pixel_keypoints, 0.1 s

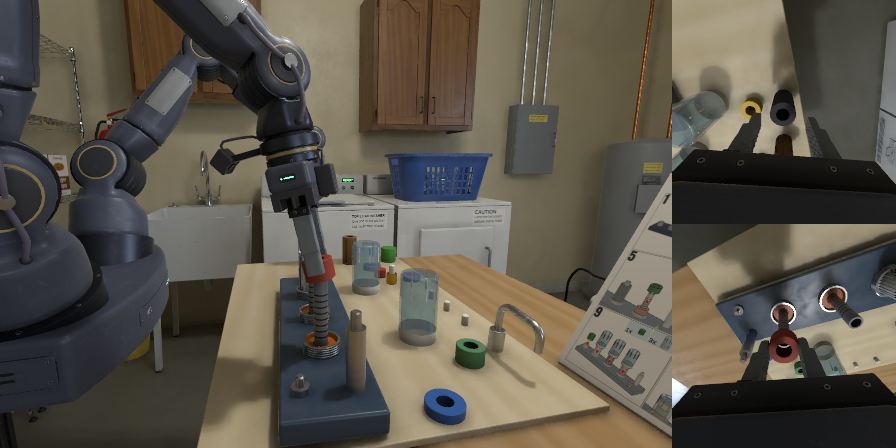R -24 45 438, 22 96 15, 7 -17 98, 36. L -64 3 943, 0 99 17, 10 -17 98, 58. Base. Camera 280, 0 -99 -17

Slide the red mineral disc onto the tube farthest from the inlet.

R476411495482559542484553462 L475434500 B500500500
